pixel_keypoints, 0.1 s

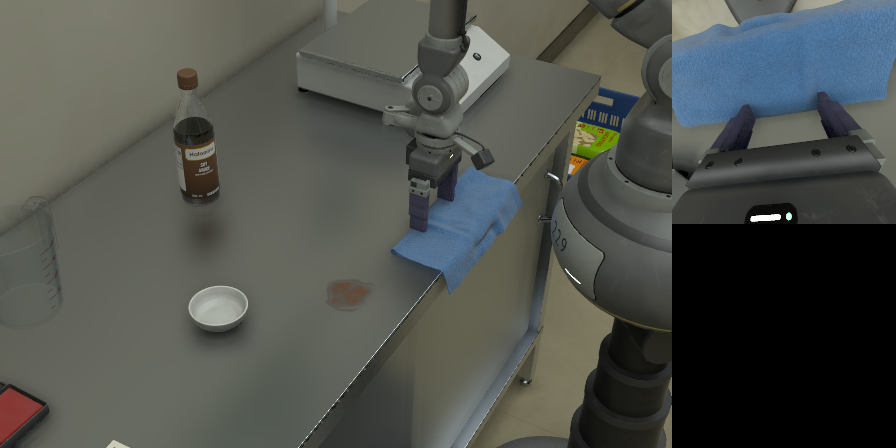R 159 -27 1551, 1 80 60, -52 52 -68, 88. Camera 925, -1 -80 -60

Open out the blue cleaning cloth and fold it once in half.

R577373512588441511558489512
